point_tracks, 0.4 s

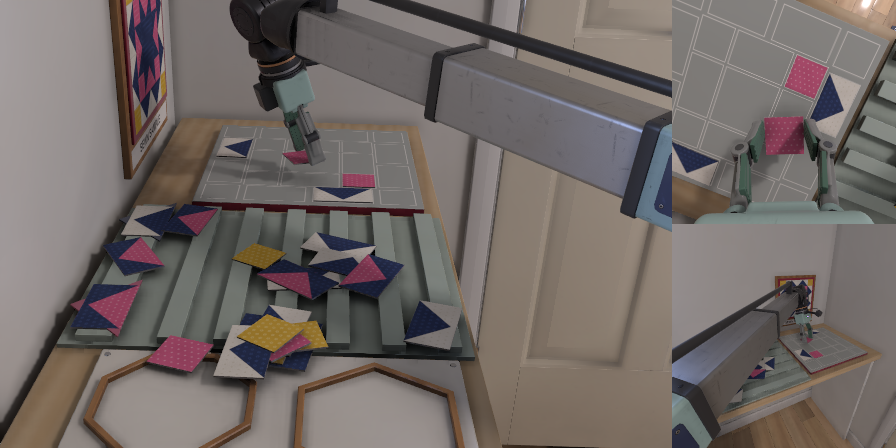R -44 -118 1253, 26 80 55, 41 42 -81, 50. Base. Camera 510, 4 -90 -44
0: (284.3, 78.4, 1.187)
1: (298.7, 139.5, 1.281)
2: (315.8, 155.1, 1.224)
base: (0.000, 0.000, 0.000)

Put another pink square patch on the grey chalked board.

0: (324.9, 63.6, 1.291)
1: (344.1, 122.8, 1.376)
2: (349.4, 136.8, 1.318)
